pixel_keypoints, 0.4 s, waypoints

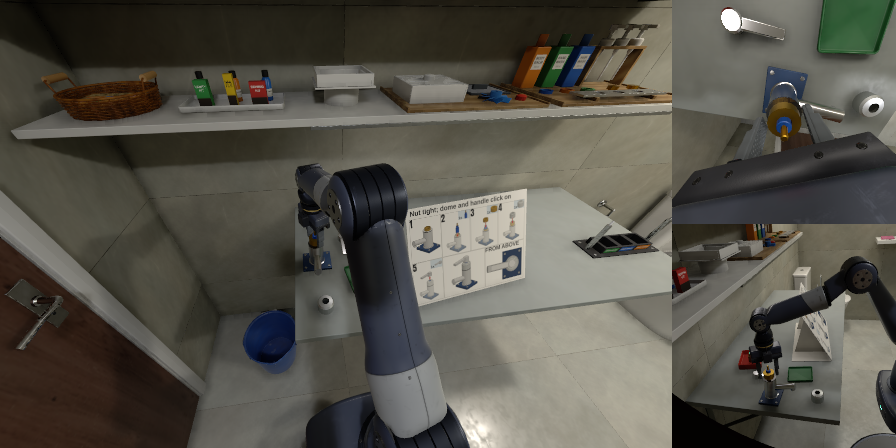R -68 47 790, 0 77 64, 58 52 -63, 52. Base. Head -12 40. Camera 667, 0 -76 -65

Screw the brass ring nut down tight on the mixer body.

R476476500474518477483521524 B500500500 E499500
